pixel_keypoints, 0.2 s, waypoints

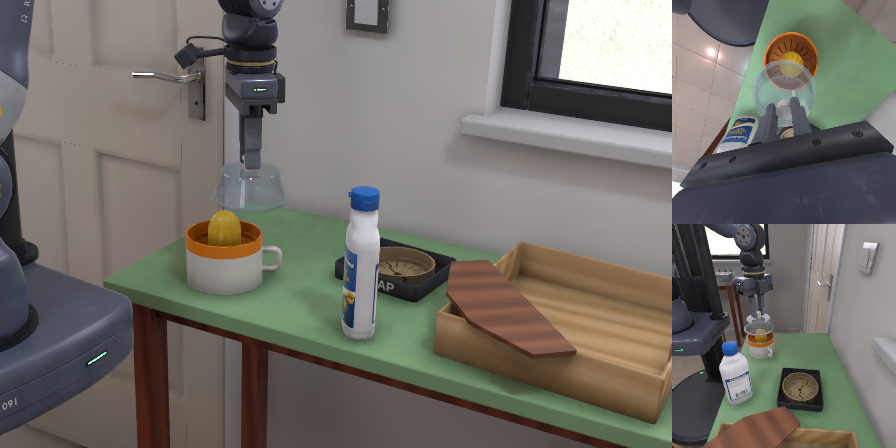R -118 -92 1245, -4 93 36, -30 -35 89, 21. Base. Camera 1277, 4 -93 -36

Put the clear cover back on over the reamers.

R391287514392417522390411506 B500500500
